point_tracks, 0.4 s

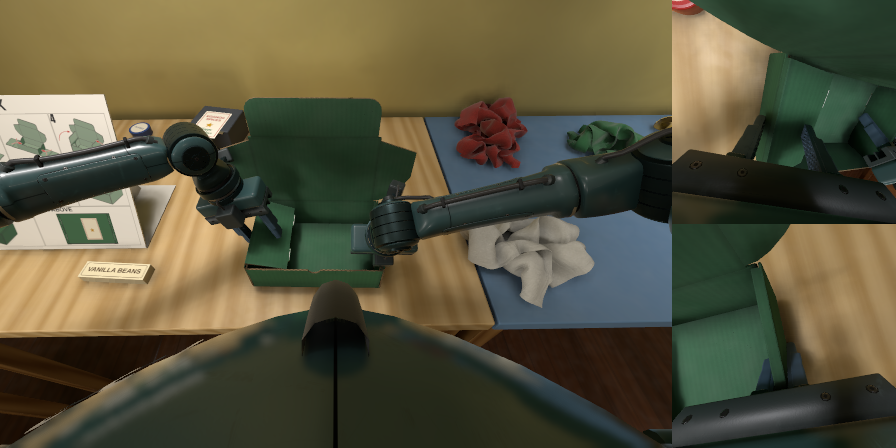R 83 49 609, 1 22 98, 100 2 -1, 9. L -142 18 568, 30 59 75, 95 -18 -24, 50. Base. Head 0 52. Camera 531, 0 -62 -79
0: (383.7, 236.6, 0.492)
1: (367.9, 246.5, 0.609)
2: (382.0, 246.8, 0.609)
10: (225.8, 190.5, 0.478)
11: (278.2, 229.2, 0.559)
12: (245.9, 235.3, 0.576)
base: (0.000, 0.000, 0.000)
head: (-0.001, 0.908)

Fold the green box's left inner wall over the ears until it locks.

0: (383.3, 238.8, 0.498)
1: (368.0, 247.8, 0.616)
2: (380.9, 248.0, 0.615)
10: (247.2, 193.5, 0.485)
11: (282.3, 235.4, 0.577)
12: (247.4, 236.2, 0.581)
head: (0.000, 0.906)
